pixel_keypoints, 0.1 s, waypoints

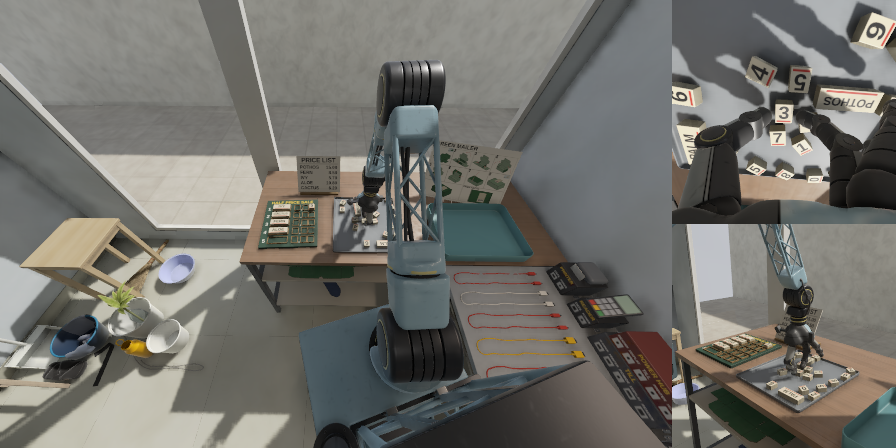R 149 -29 1135, -1 60 80, -14 -79 59, 33, tips 0 -29 176, 30 124 157, 0 27 178, -30 124 157. Camera 909, 0 -62 -78

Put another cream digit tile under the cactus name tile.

R531468505528496509527487501t500502500i500496504m500497499r500497503
